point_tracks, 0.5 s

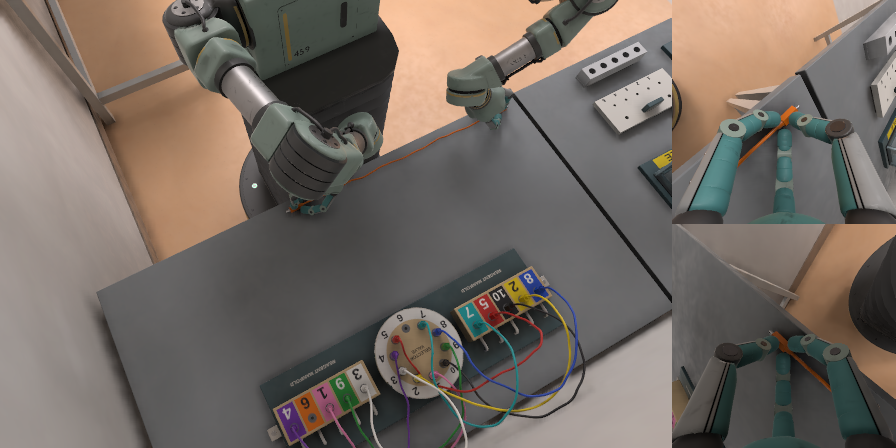R -82 -47 1118, -55 54 64, 70 -13 71, 13, tips 0 -15 146, 13 7 146, -13 6 146. L 400 -282 1207, 55 1 84, 70 -56 -45, 13, tips 0 15 146, 13 -6 146, -13 -6 146. Base. Camera 1868, 0 -35 -94
0: (327.5, 170.9, 1.041)
1: (294.2, 203.4, 1.106)
2: (304.9, 201.9, 1.129)
3: (0.000, -0.015, 0.146)
4: (0.013, 0.007, 0.146)
5: (-0.013, 0.006, 0.146)
10: (481.7, 98.7, 1.107)
11: (501.5, 105.2, 1.200)
12: (490.3, 113.9, 1.214)
13: (0.000, 0.015, 0.146)
14: (0.013, -0.006, 0.146)
15: (-0.013, -0.006, 0.146)
base: (0.000, 0.000, 0.000)

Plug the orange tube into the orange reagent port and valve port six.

0: (327.1, 172.0, 1.044)
1: (293.3, 204.5, 1.108)
2: (305.2, 202.8, 1.134)
4: (0.014, 0.010, 0.148)
5: (-0.014, 0.010, 0.147)
10: (481.6, 99.6, 1.111)
11: (501.2, 106.2, 1.204)
12: (490.3, 114.6, 1.218)
14: (0.008, -0.006, 0.145)
15: (-0.008, -0.005, 0.144)
